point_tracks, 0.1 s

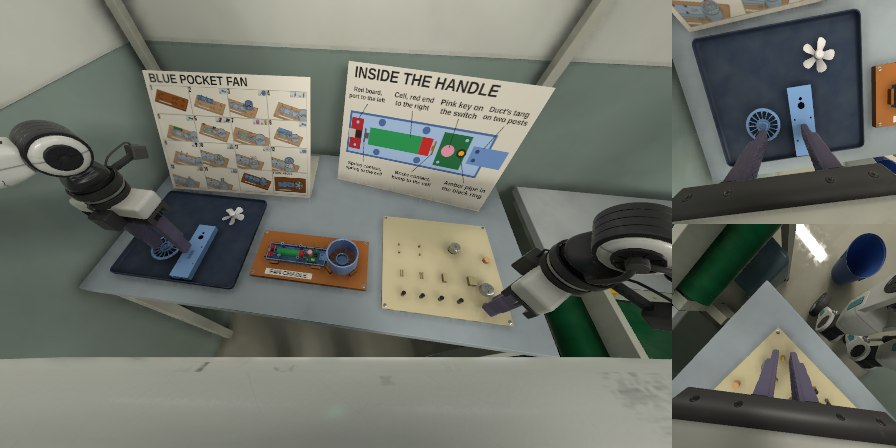R 323 164 452, 0 58 82, -87 41 -29, 20. L -383 47 516, 0 58 82, 99 12 -9, 62. Base. Head 0 55. Camera 494, 0 -57 -82
0: (539.3, 283.2, 0.354)
1: (501.4, 299.3, 0.458)
2: (488.5, 309.4, 0.447)
10: (129.7, 211.0, 0.418)
11: (185.4, 245.6, 0.512)
12: (152.6, 240.9, 0.519)
base: (0.000, 0.000, 0.000)
head: (0.000, 0.960)

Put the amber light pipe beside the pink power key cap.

0: (535.7, 284.9, 0.361)
1: (499.2, 300.6, 0.465)
2: (486.2, 310.4, 0.453)
10: (129.7, 211.0, 0.418)
11: (185.4, 245.6, 0.512)
12: (152.6, 241.0, 0.520)
